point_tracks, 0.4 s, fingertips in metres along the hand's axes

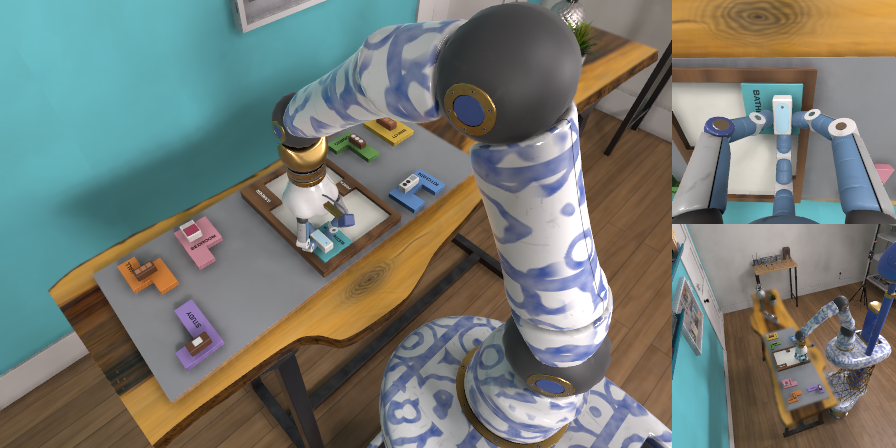R -36 20 775, 6 64 76, -98 18 -8, 20, tips 0 -21 145, 15 9 144, -13 8 144. Base. Camera 658, -2 -64 -77
0: (308.1, 187.3, 0.684)
1: (325.8, 232.1, 0.777)
2: (304.1, 236.2, 0.774)
3 thumb: (0.000, -0.021, 0.145)
4 index: (0.015, 0.009, 0.144)
5 middle: (-0.013, 0.008, 0.144)
base: (0.000, 0.000, 0.000)

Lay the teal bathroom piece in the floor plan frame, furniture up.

0: (307.9, 185.7, 0.680)
1: (326.4, 230.8, 0.774)
2: (303.3, 235.2, 0.770)
3 thumb: (0.000, -0.022, 0.145)
4 index: (0.017, 0.010, 0.144)
5 middle: (-0.014, 0.009, 0.144)
